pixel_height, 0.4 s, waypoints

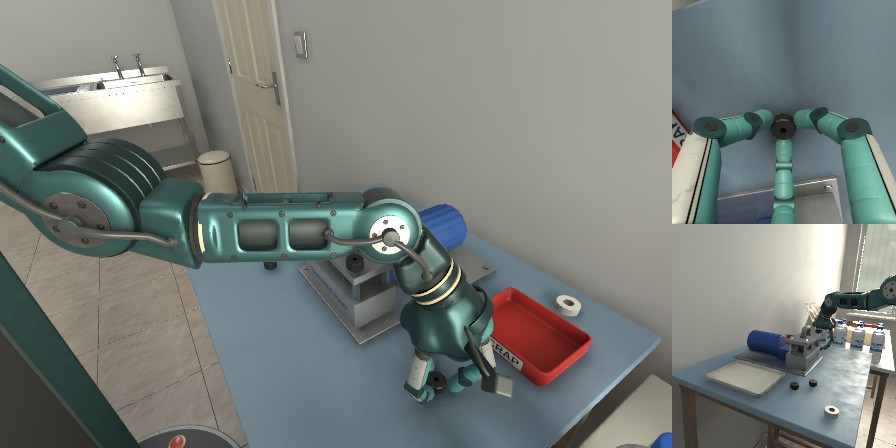R 104 415 274, 0 100 0, -97 0 26, 26, tips 0 -22 152, 18 10 152, -19 11 152. Base. Camera 435, -3 52 85, 100 6 0

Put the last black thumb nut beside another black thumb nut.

R435376023500500500511t500494501i505504501m496503501
